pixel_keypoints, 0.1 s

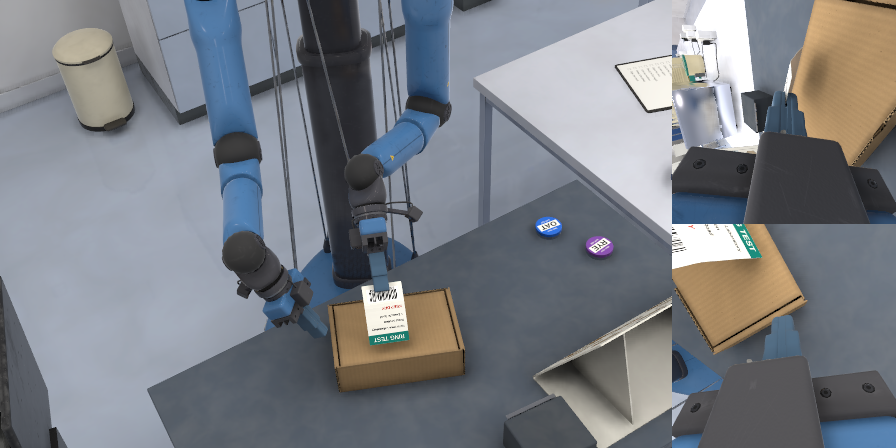R -34 199 1620, 57 67 47, -25 69 -68, 0. L 86 117 1641, 14 97 -19, 3 19 98, 0. Base. Camera 1412, -11 -71 -69

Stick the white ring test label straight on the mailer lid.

R443596500 L534499500544590499544589502 B500500500
